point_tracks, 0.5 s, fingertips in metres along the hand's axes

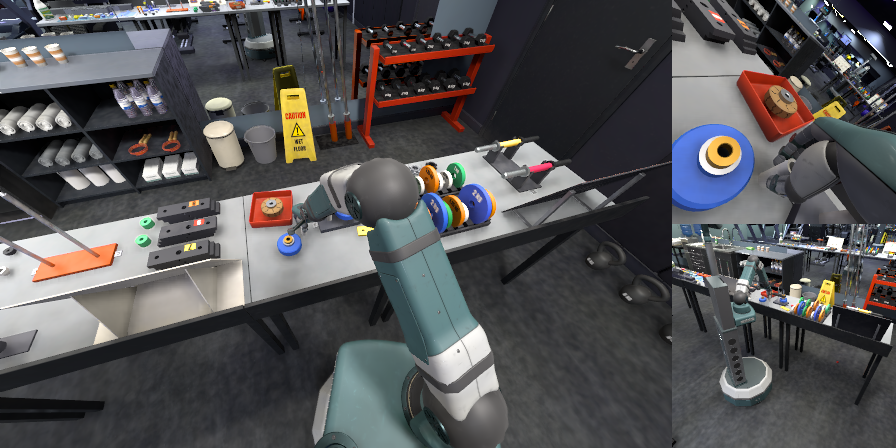R -122 10 898, 0 61 79, -49 -69 53, 13, tips 16 32 124, 21 60 125, 4 61 126. Base. Head 11 53. Camera 1543, 0 -61 -79
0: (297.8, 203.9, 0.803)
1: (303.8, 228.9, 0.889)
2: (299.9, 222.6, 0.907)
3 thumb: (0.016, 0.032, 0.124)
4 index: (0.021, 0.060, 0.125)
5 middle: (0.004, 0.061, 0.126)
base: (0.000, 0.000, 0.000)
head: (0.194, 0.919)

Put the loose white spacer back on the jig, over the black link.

0: (297.6, 191.8, 0.763)
1: (303.1, 218.0, 0.853)
2: (300.7, 214.2, 0.863)
3 thumb: (0.016, 0.041, 0.122)
4 index: (0.021, 0.055, 0.123)
5 middle: (0.004, 0.057, 0.124)
